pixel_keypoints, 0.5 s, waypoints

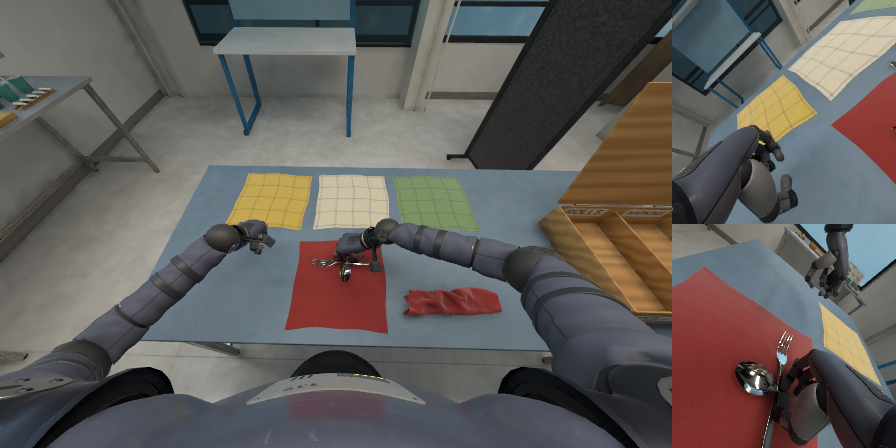R 38 127 781, 0 58 81, -97 -18 13, 0, tips 18 37 106, 20 53 108, 7 44 69, -10 40 61, -21 39 55. L -242 66 743, 0 59 81, -8 81 -58, 10, tips 17 -29 106, 18 -65 108, 6 -44 74, -10 -40 66, -22 -39 60. Base. Head 0 54. Camera 715, 0 -58 -81

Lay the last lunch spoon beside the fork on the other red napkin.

R511523486515551487506549489t501503499i500495498m500501495r499501497l500501497 L416496500425532504428524496t500500500i500500500m500500500r500500500l500500500 B500500500 E500500
